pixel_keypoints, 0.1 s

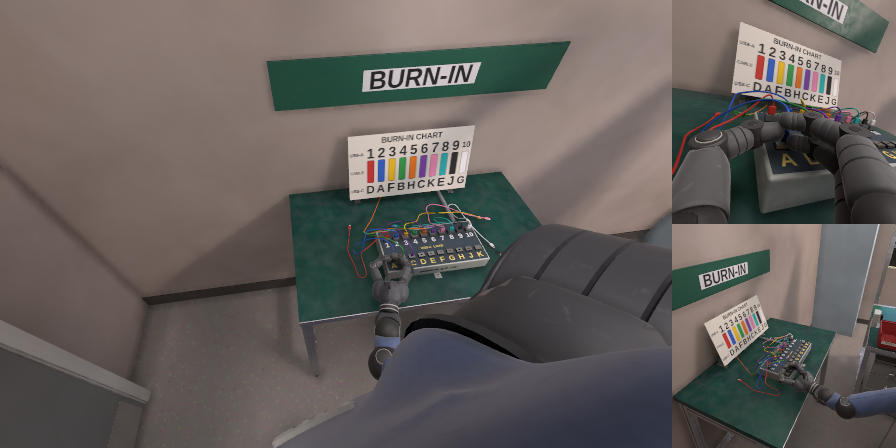R 193 109 1045, 16 -77 61, 97 2 -24, 0, tips 0 -11 158, 15 3 158, -15 14 162. Base. Head -35 50. Camera 953, 0 -64 -77

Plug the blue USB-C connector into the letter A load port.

R553593501550546502559546499t500497500i500503500m500503500 B500500500 E501500
